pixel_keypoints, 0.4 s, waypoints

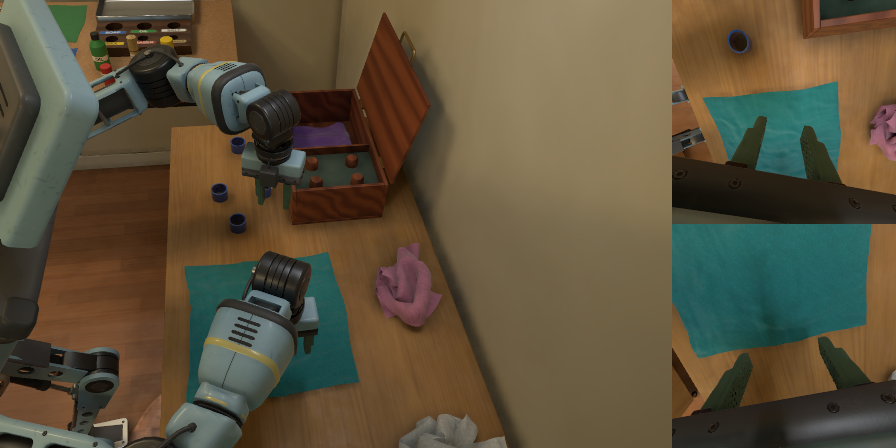R -94 220 927, -7 67 74, 98 -9 18, 76. L -124 -48 1051, -8 66 74, 98 18 -5, 40. Base. Camera 959, 7 -66 -74

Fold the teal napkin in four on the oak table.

R509654557488708556520700548 L483471602493526600467530588 B500500500
